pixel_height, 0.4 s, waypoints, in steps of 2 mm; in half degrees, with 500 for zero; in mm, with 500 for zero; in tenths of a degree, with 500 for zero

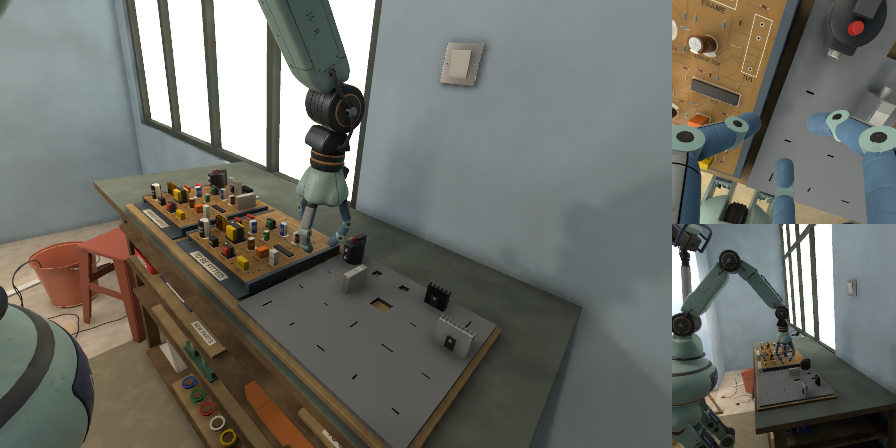R -11 296 559, -5 100 5, 59 8 -80, 46, tips 0 -31 147, 27 16 146, -26 16 146. Base. Camera 1197, 4 42 91, 100 -9 0

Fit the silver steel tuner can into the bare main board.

R356259443502482501501t500500500i500500500m500500500 B499500500
